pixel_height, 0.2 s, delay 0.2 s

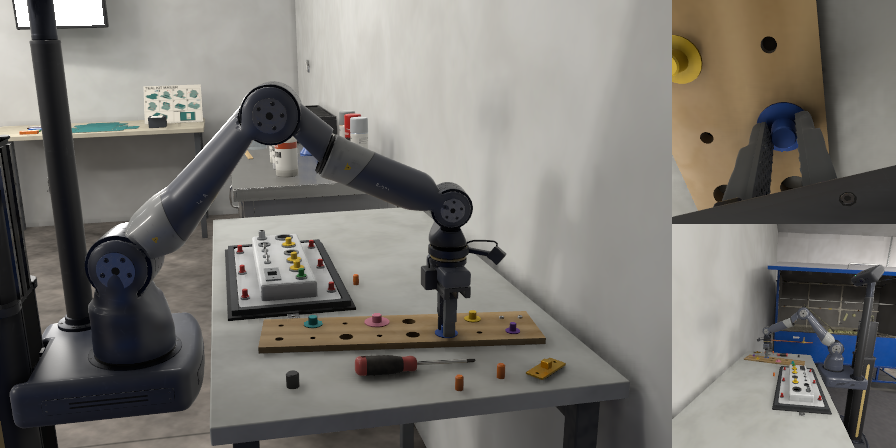R 185 505 1149, -1 100 0, 16 1 -99, 20. Base. Camera 531, -1 26 97, 100 3 0

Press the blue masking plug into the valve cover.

R446322033500500500480 B500500500
